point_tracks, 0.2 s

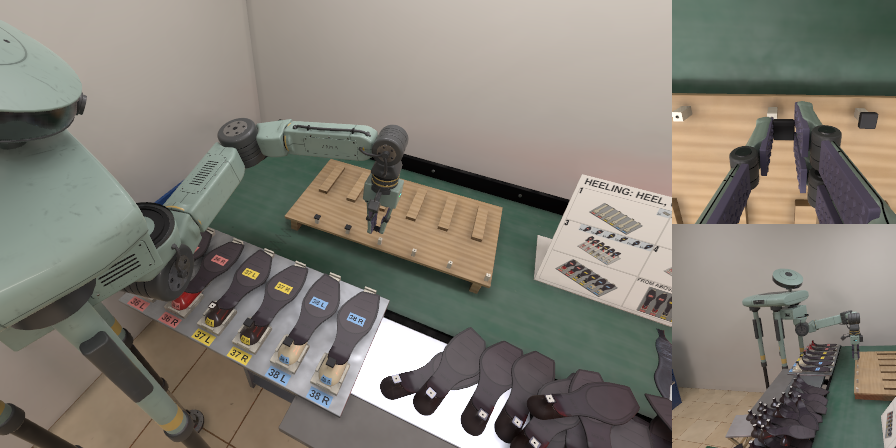R 110 3 940, -3 71 71, -92 -30 26, 16. Base. Camera 783, 3 -71 -70
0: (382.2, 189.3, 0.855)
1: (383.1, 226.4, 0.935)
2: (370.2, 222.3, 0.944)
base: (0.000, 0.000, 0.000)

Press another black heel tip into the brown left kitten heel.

0: (364.3, 182.4, 0.836)
1: (365.3, 220.4, 0.917)
2: (355.2, 217.2, 0.925)
